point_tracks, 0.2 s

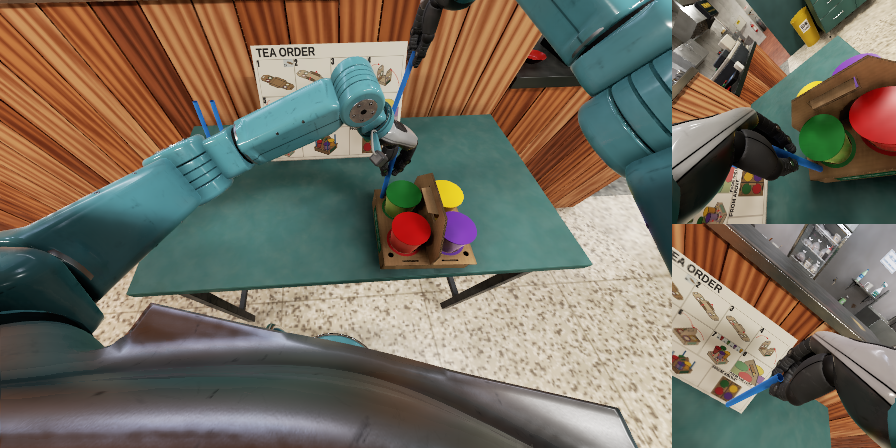R 170 -355 474, -9 47 88, 2 -88 47, 6, tips 15 35 125, 24 57 126, 6 55 125. L 123 -124 516, -4 46 88, -90 38 -24, 6, tips 15 -36 125, 24 -57 126, 7 -56 125. Base. Camera 534, 0 -51 -86
0: (445.1, -26.9, 0.368)
1: (416.4, 58.5, 0.468)
2: (414.6, 52.0, 0.480)
3: (0.015, 0.035, 0.125)
4: (0.024, 0.057, 0.126)
5: (0.006, 0.055, 0.125)
10: (404.8, 124.7, 0.410)
11: (383.7, 170.9, 0.513)
12: (393.1, 167.3, 0.519)
13: (0.015, -0.036, 0.125)
14: (0.024, -0.057, 0.126)
15: (0.007, -0.056, 0.125)
base: (0.000, 0.000, 0.000)

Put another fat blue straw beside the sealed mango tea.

0: (445.1, -26.9, 0.368)
1: (416.3, 58.2, 0.469)
2: (414.7, 52.3, 0.480)
3: (0.015, 0.037, 0.124)
4: (0.023, 0.055, 0.125)
10: (402.8, 131.2, 0.422)
11: (383.0, 175.0, 0.525)
12: (391.4, 171.8, 0.531)
13: (0.016, -0.038, 0.124)
14: (0.023, -0.056, 0.125)
